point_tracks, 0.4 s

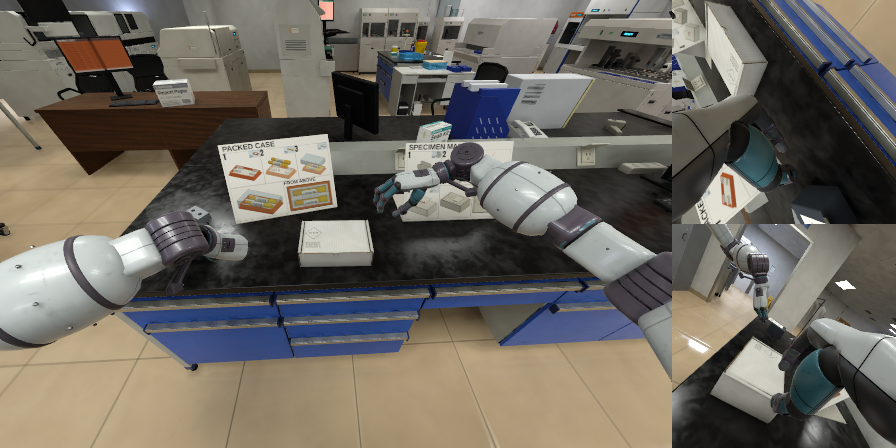R 169 -46 737, -43 67 61, -90 -30 -31, 40, tips 21 28 153, 30 88 155, 6 88 155. L -336 74 683, -59 7 80, -81 -7 -59, 12, tips 22 -35 153, 23 -81 154, 8 -54 93. Base. Camera 624, 0 -74 -67
0: (412.0, 178.9, 0.664)
1: (396.0, 211.5, 0.746)
2: (380.3, 205.5, 0.727)
3: (0.021, 0.028, 0.153)
4: (0.030, 0.088, 0.155)
5: (0.006, 0.088, 0.155)
10: (230.3, 248.8, 0.586)
11: (215.0, 248.1, 0.673)
12: (227.0, 248.2, 0.692)
13: (0.022, -0.035, 0.153)
14: (0.023, -0.081, 0.154)
15: (0.008, -0.054, 0.093)
base: (0.000, 0.000, 0.000)

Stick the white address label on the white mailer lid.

0: (412.3, 178.9, 0.665)
1: (396.3, 211.5, 0.747)
2: (380.6, 205.4, 0.728)
3: (0.022, 0.028, 0.153)
10: (215.4, 257.6, 0.584)
11: (203.1, 249.2, 0.672)
12: (215.1, 251.0, 0.691)
13: (0.021, -0.035, 0.153)
